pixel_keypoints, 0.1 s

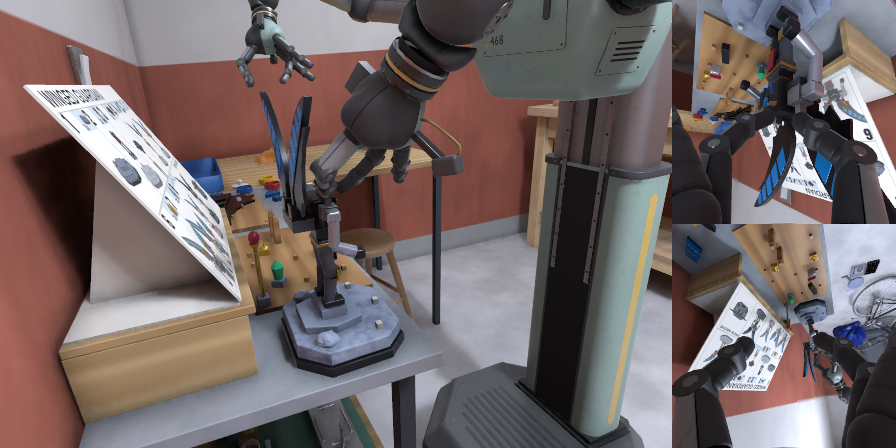R -158 -331 929, 8 96 -27, 100 -9 -2, 56, tips 0 -38 145, 23 101 131, 0 36 147, -23 101 131. L 1 -46 484, -44 61 66, -66 28 -70, 16, tips 0 17 143, 23 -101 131, 0 -17 147, -23 -100 132. Base. Camera 345, -8 -94 -34

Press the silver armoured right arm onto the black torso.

R427218500412286500448280499t500500500i500502498m500500500r500502498 L554333507493459506514446511t500503502i500498498m500500500r500496496 B500500500
